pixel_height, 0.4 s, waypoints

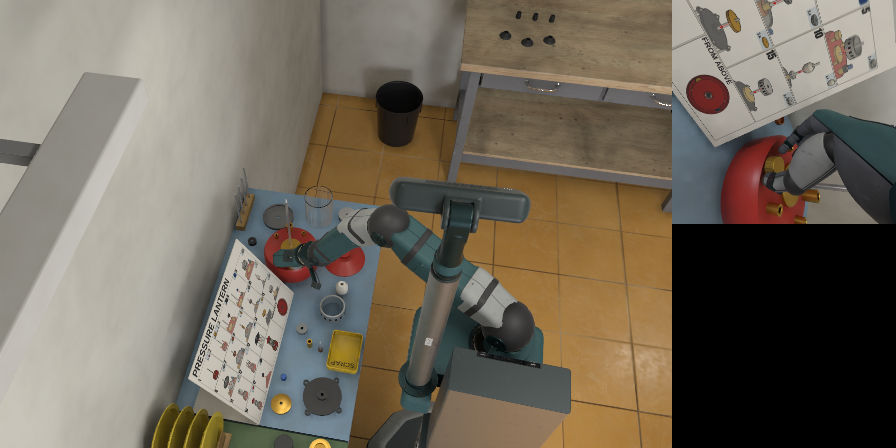R -147 1673 1043, 6 91 40, -99 0 14, 22, tips 16 19 125, 15 68 125, 7 43 74. Base. Camera 1763, 0 81 58, 100 0 0

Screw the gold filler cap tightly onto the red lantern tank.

R288263089500500500496t500501500i500492500m500500500 B500500500
